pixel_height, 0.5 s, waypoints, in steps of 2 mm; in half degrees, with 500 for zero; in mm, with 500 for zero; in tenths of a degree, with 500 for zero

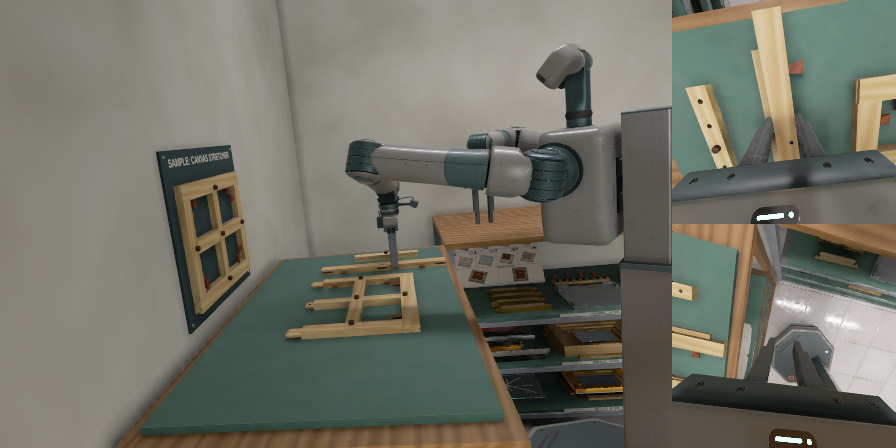R 475 340 1668, -1 100 0, 100 1 -3, 33. L 148 438 1615, 0 100 0, -12 0 -99, 39. Base. Camera 1314, -2 17 98, 99 12 0

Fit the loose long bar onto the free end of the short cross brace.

R483219487500500500500 L387250460500488500461 B500500500
